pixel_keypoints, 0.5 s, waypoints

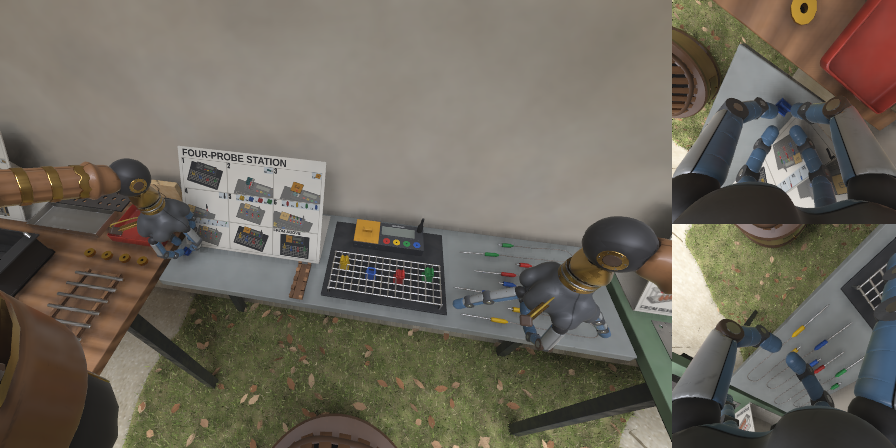R 412 211 658, 0 64 77, 21 -75 63, 16, tips 0 -18 163, 146 0 158, 0 18 163, -146 0 158. L -444 58 891, 2 56 83, -94 -26 20, 33, tips 0 27 178, 25 0 178, 0 -25 178, -25 0 178. Base. Camera 770, 0 -64 -77

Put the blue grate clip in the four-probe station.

R717605500688656497685629503t500500500i500500500m500500500r500500500 L331505523344534520356541522t500494498i492500497m500509497r508500497 B500500500
